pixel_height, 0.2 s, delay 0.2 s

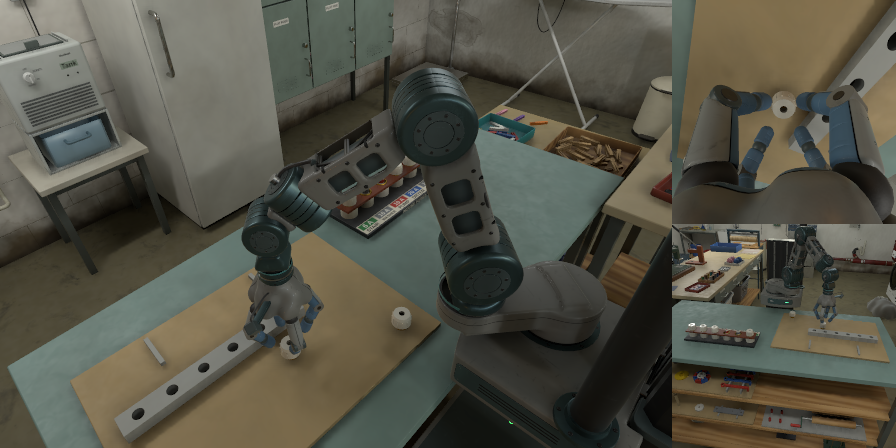R -123 687 516, 0 100 0, -45 0 89, 49, tips 0 -34 157, 34 0 157, 0 34 157, -34 0 157. Base. Camera 771, -3 64 77, 100 4 0

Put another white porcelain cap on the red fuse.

R287335073500500500501i499500500m500500500r499500500 B500500500
